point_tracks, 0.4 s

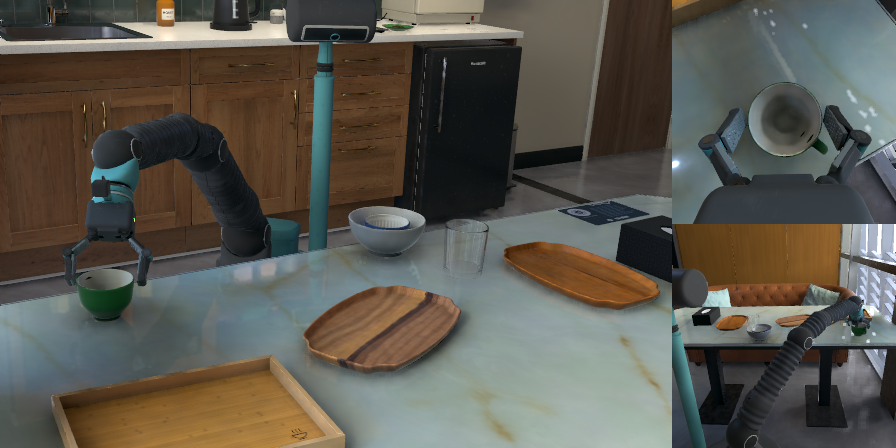R -357 93 1350, 3 91 -42, -100 -1 -10, 96. Camera 591, 5 -95 -32
0: (110.8, 213.0, 1.401)
1: (142.6, 283.0, 1.356)
2: (66.2, 282.5, 1.344)

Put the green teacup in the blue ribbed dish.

0: (110.7, 216.8, 1.399)
1: (142.5, 287.0, 1.354)
2: (66.0, 286.5, 1.343)
